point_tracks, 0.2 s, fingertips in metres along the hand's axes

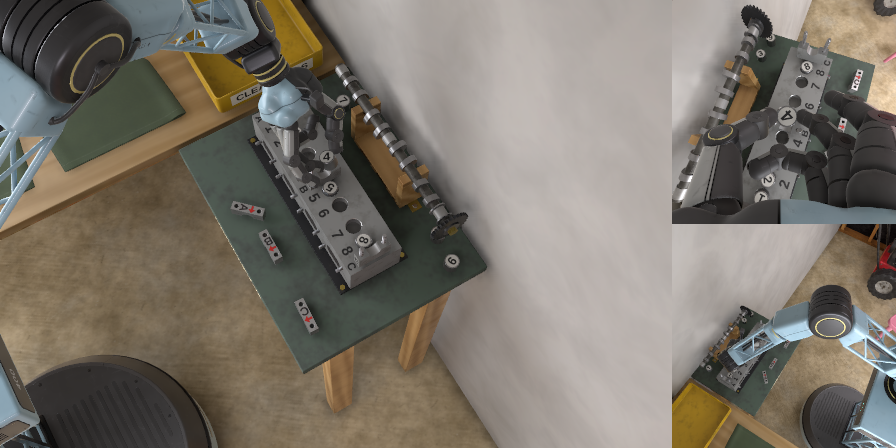R -19 -133 1398, 48 67 57, -68 69 -24, 24, tips 0 -21 176, 30 60 178, 0 27 180, -30 -25 119. Base. Camera 2252, -1 -39 -92
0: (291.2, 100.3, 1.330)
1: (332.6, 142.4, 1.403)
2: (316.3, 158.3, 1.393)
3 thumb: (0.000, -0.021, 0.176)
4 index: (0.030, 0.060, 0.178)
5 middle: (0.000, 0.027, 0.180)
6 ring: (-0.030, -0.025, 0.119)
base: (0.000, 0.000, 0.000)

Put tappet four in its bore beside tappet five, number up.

0: (296.2, 93.6, 1.332)
1: (326.6, 141.2, 1.412)
2: (314.5, 150.1, 1.405)
3 thumb: (0.000, -0.009, 0.172)
4 index: (0.030, 0.061, 0.178)
5 middle: (0.000, 0.009, 0.175)
